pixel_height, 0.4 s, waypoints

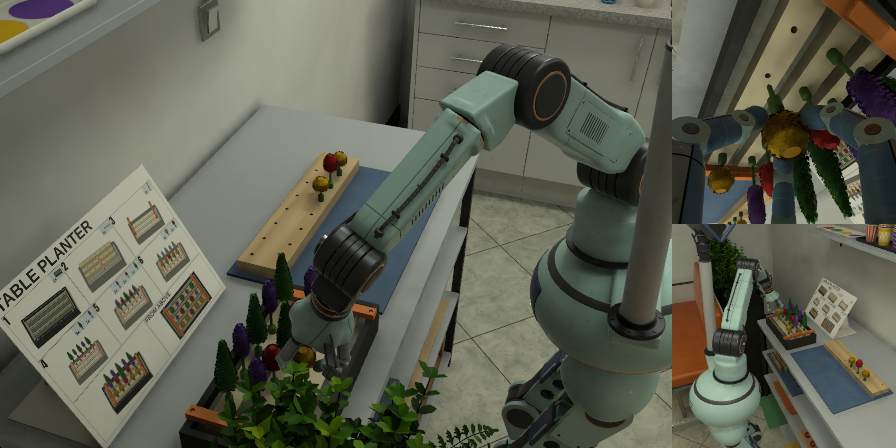R -48 830 796, -26 94 23, -90 -33 30, 31, tips 0 -23 146, 20 12 146, -21 11 146. Base. Camera 981, 0 59 81, 100 0 0

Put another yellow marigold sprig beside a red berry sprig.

R305361145497500503485t500506498i490495496m510495495 B500500500
